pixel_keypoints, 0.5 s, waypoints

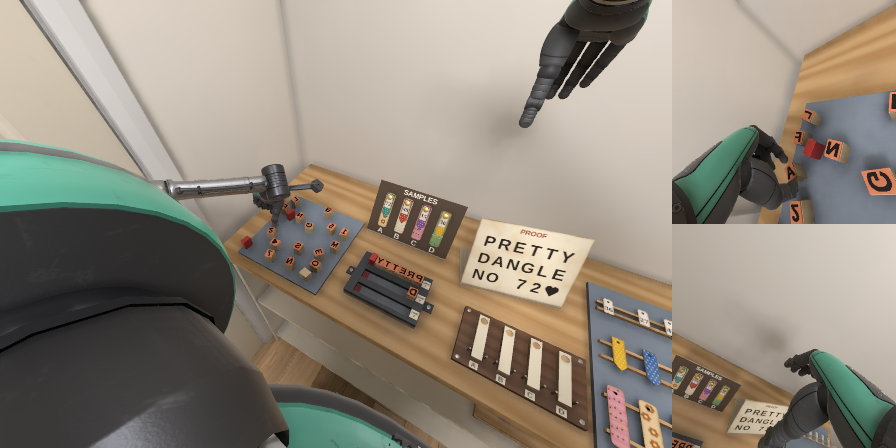R 285 -173 369, 3 67 74, 60 -60 52, 96, tips 15 -12 123, 21 106 124, 4 106 125, -13 107 122, -28 104 102. L -184 -26 761, -20 70 68, 30 71 -64, 15, tips 16 -26 125, 15 -68 126, 6 -44 74, -10 -40 66, -22 -39 59. Base. Head 37 46. Camera 1390, -3 -67 -74

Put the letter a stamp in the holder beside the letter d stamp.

R758151500689341500705297500 L439441510438493516437485503t501491498i501511498m500500499r500500500l501500499 B500500500
